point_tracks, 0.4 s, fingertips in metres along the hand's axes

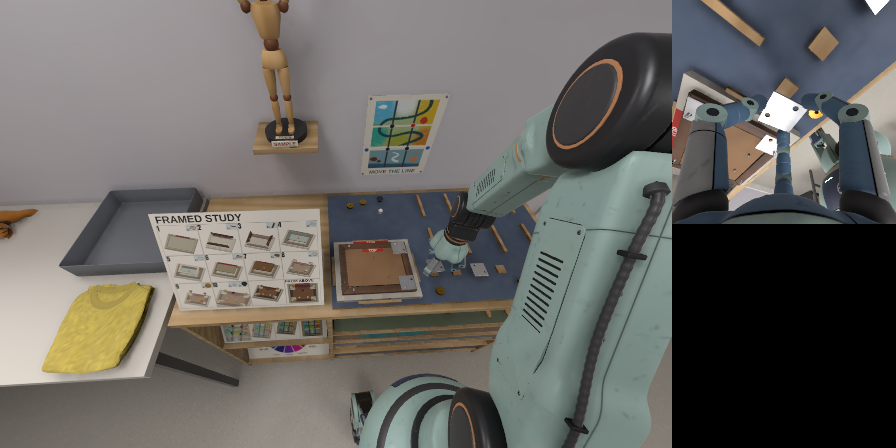R 299 122 742, 0 61 79, 17 78 -60, 47, tips 0 -30 146, 27 15 146, -29 16 146. Base. Camera 737, 0 -61 -79
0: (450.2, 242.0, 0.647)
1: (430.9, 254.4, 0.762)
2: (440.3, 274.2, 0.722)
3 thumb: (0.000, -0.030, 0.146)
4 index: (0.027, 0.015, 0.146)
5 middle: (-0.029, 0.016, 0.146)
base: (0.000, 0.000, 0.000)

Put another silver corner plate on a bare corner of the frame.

0: (432.5, 243.0, 0.631)
1: (412.0, 259.8, 0.737)
2: (427.3, 271.1, 0.715)
3 thumb: (0.000, -0.028, 0.146)
4 index: (0.022, 0.013, 0.145)
5 middle: (-0.024, 0.014, 0.145)
